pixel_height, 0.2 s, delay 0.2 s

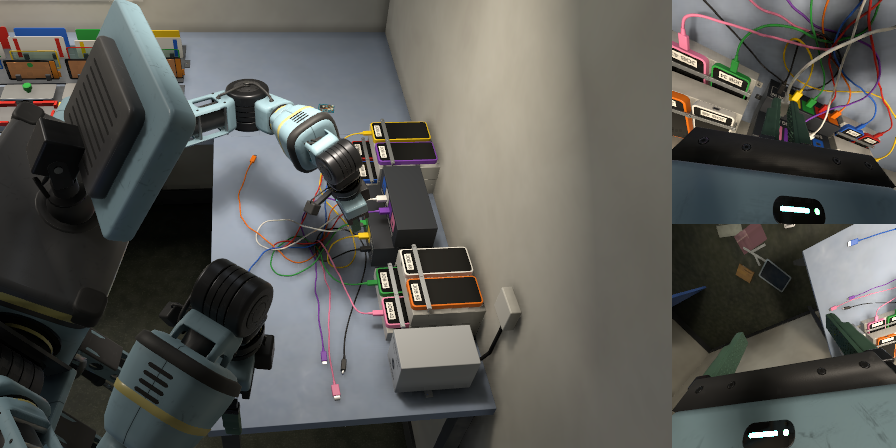R -75 801 414, 0 100 0, 7 0 100, 110. L 112 1041 938, 23 97 10, -38 -1 92, 11. Base. Camera 1184, 5 74 67, 100 -7 0

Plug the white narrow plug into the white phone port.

R240385382500500500500 L381255129499528499489 B500500500
